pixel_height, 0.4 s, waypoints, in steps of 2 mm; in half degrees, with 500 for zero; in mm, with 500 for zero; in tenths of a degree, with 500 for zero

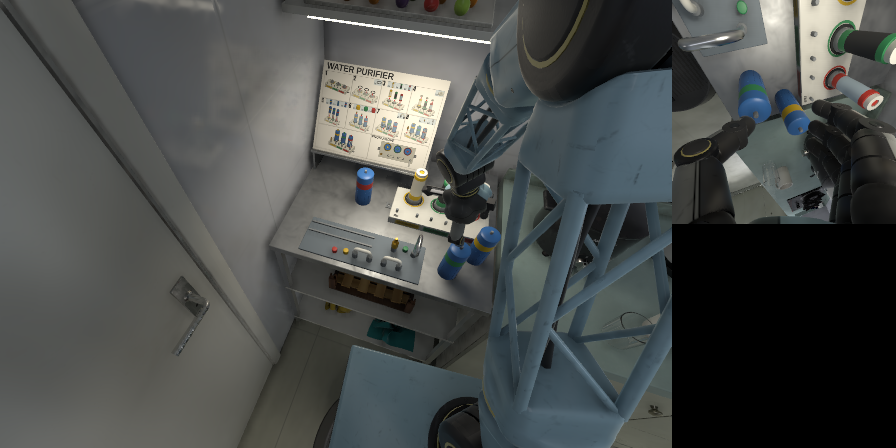R 352 669 487, 36 92 11, 48 -29 83, 73, tips 0 -52 176, 30 45 178, 0 44 178, -30 44 178. Base. Camera 1674, 0 81 59, 100 0 0

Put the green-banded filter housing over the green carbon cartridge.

R464239489467473501492t500505500i500499500r500499500 B501500500
